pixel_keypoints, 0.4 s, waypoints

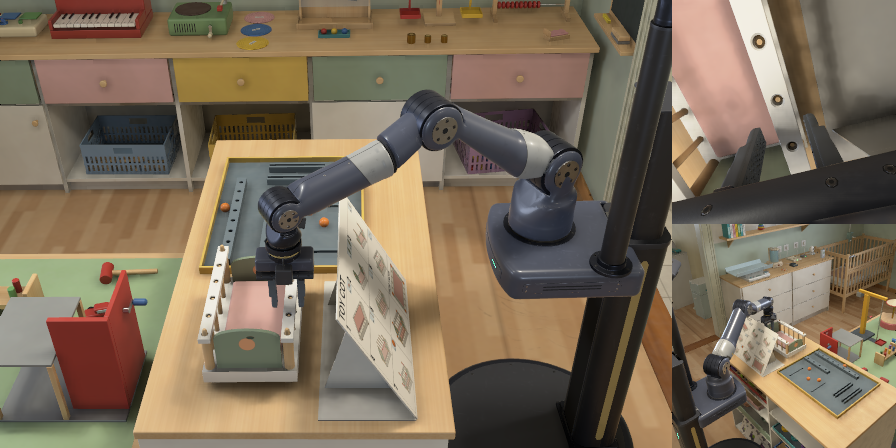R -97 153 1587, 2 81 59, 100 -2 -2, 42. Base. Camera 1196, -2 -81 -58

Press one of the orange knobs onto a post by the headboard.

R431485562418549563445538575 B500500500
